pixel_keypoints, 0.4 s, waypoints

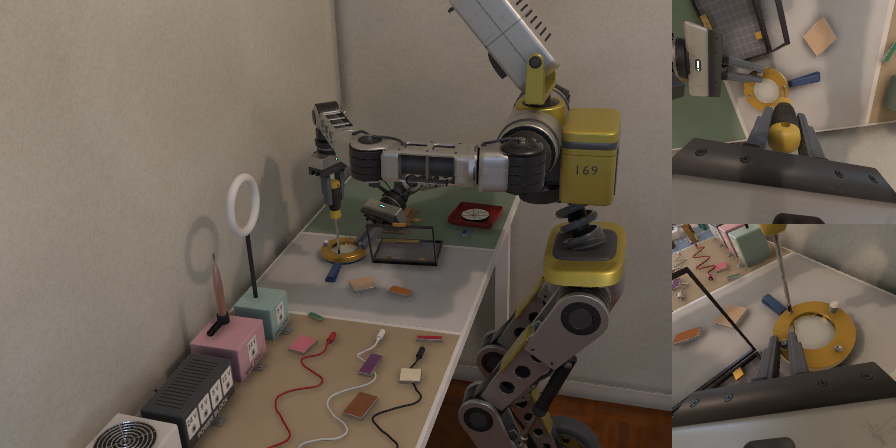R 67 47 2052, -59 74 -32, -70 -27 67, 13. L -5 -66 1960, 8 90 42, -67 36 -65, 32. Base. Camera 949, -8 -90 -42

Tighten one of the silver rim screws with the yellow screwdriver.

R551479501529532504523529500 L492387499496458503496453495 B500500500
